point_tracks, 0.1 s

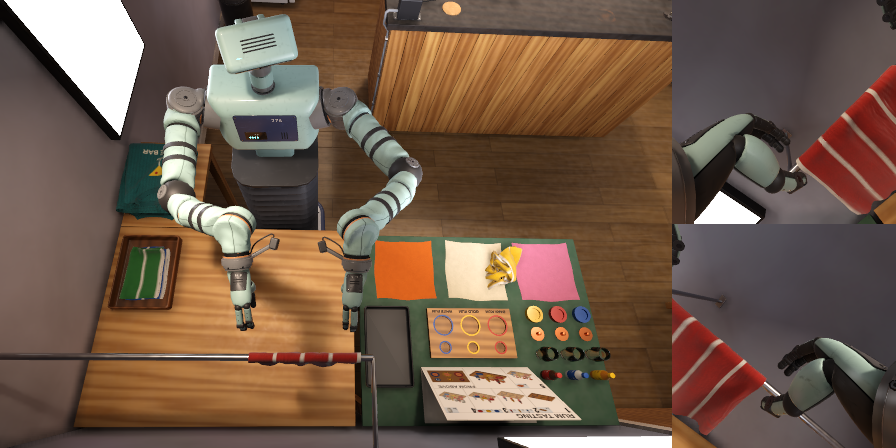R -190 202 815, 6 74 67, 1 67 -74, 41, tips 13 12 104, 18 66 106, 3 66 105. L 27 209 826, -4 75 66, 0 -66 75, 41, tips 12 -12 104, 18 -66 105, 3 -66 106. Base. Camera 1495, 4 -37 -93
0: (237.4, 278.9, 0.735)
1: (252.3, 301.8, 0.838)
2: (247.8, 325.1, 0.792)
3: (0.013, 0.012, 0.104)
4: (0.018, 0.066, 0.106)
5: (0.003, 0.066, 0.105)
10: (350.8, 280.8, 0.747)
11: (346.6, 303.8, 0.849)
12: (347.3, 326.5, 0.803)
13: (0.012, -0.012, 0.104)
14: (0.018, -0.066, 0.105)
15: (0.003, -0.066, 0.106)
base: (0.000, 0.000, 0.000)

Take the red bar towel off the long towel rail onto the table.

0: (236.6, 281.5, 0.731)
1: (251.8, 304.5, 0.833)
2: (247.1, 328.1, 0.787)
3: (0.013, 0.013, 0.104)
10: (350.6, 283.3, 0.742)
11: (346.6, 306.9, 0.843)
12: (347.5, 329.8, 0.797)
13: (0.013, -0.013, 0.104)
15: (0.003, -0.066, 0.105)
